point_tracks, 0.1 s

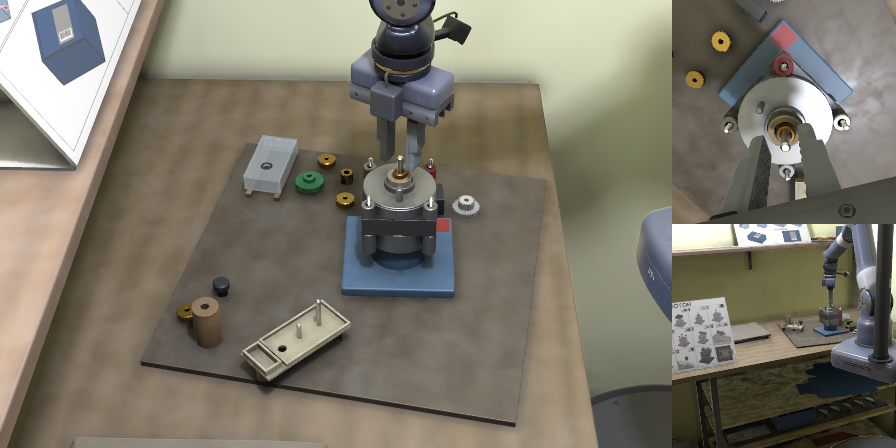R 76 -83 1262, 2 75 66, 84 34 -42, 25. Camera 942, -2 -76 -65
0: (401.4, 67.1, 1.183)
1: (383.2, 147.1, 1.271)
2: (415.7, 159.0, 1.252)

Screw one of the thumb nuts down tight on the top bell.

0: (401.1, 48.8, 1.181)
1: (376.1, 129.2, 1.271)
2: (422.2, 142.9, 1.249)
